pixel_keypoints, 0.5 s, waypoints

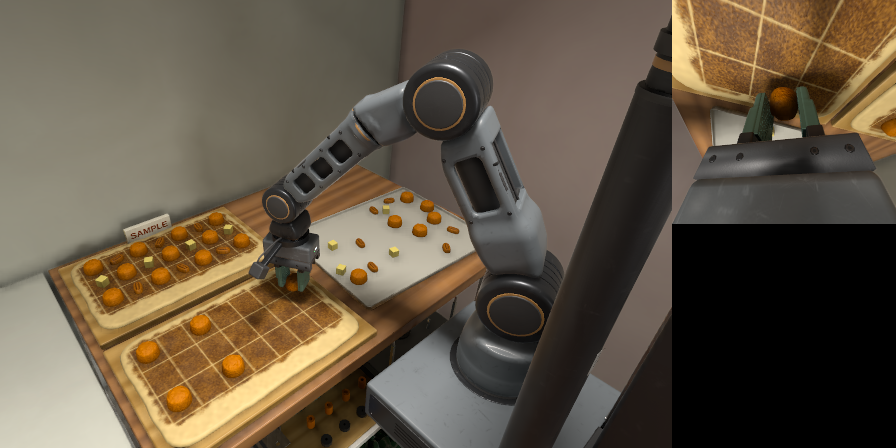R -84 110 903, 0 83 56, -95 -18 27, 32. Base. Camera 670, 1 -83 -56

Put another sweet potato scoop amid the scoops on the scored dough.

R359578350382660362360651362 B500500500
